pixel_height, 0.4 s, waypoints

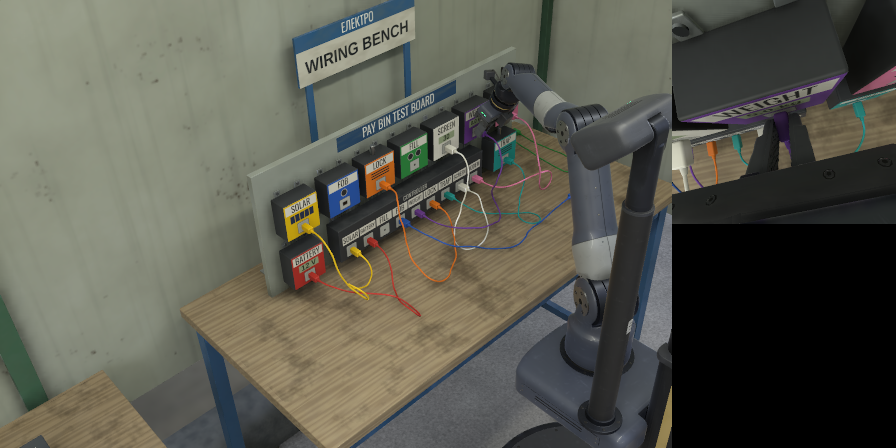R 314 1031 1817, -32 86 39, 77 -1 64, 14. Base. Camera 1242, -5 58 81, 100 8 0

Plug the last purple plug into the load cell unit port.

R481129213500500500520
